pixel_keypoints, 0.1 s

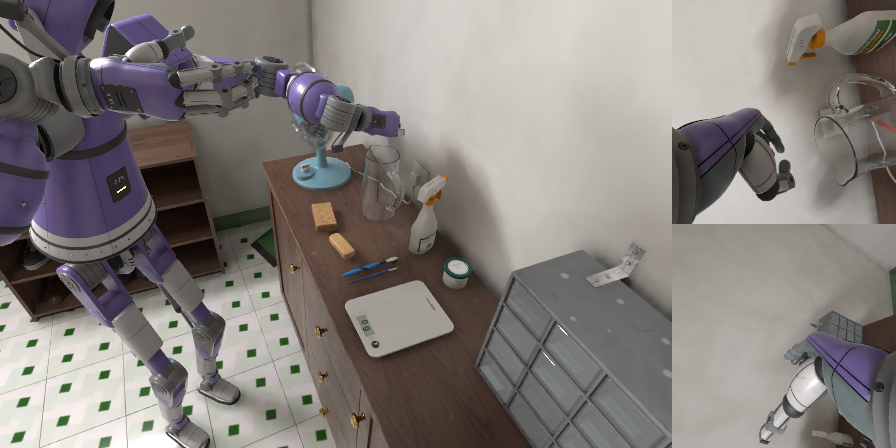R -145 -207 498, 66 -57 49, 75 56 -36, 96, tips 15 -12 123, 21 106 124, 4 106 125, -13 107 122. L 138 -260 1143, 17 -17 97, -98 -15 15, 5, tips 17 -33 106, 18 -62 108, 7 -44 74, -10 -40 66. Camera 820, 0 -77 -64

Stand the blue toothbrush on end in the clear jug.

L546355500540357502557360499t500520516i497477517m500500500r500500500
